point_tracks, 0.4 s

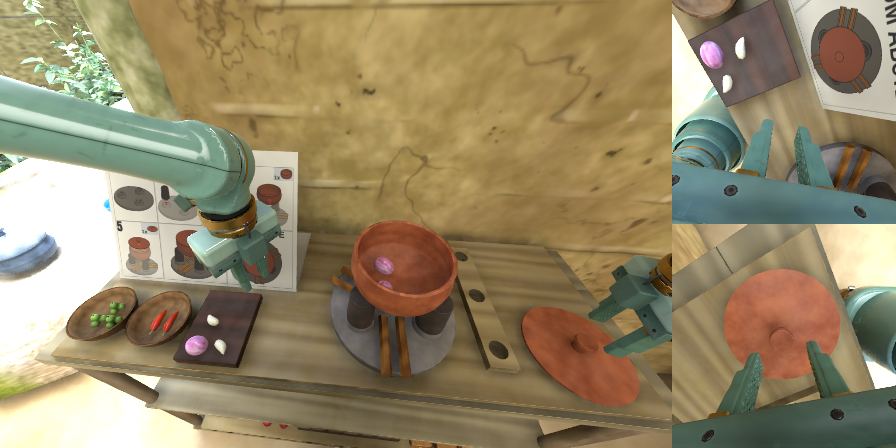R 436 172 378, -1 74 67, -34 63 -70, 48. L -138 88 398, 0 75 66, 64 -51 57, 25. Base. Head 5 41. Camera 1281, 0 -75 -66
0: (681.9, 288.4, 0.297)
1: (598.4, 311.5, 0.401)
2: (618.2, 351.7, 0.354)
10: (232.8, 222.0, 0.319)
11: (263.9, 267.3, 0.411)
12: (241.7, 284.1, 0.385)
base: (0.000, 0.000, 0.000)
head: (0.082, 0.720)

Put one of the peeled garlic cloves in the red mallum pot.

0: (681.7, 288.4, 0.297)
1: (598.4, 311.5, 0.401)
2: (618.2, 351.7, 0.354)
10: (173.3, 255.6, 0.337)
11: (215.3, 291.8, 0.429)
12: (191.8, 310.3, 0.402)
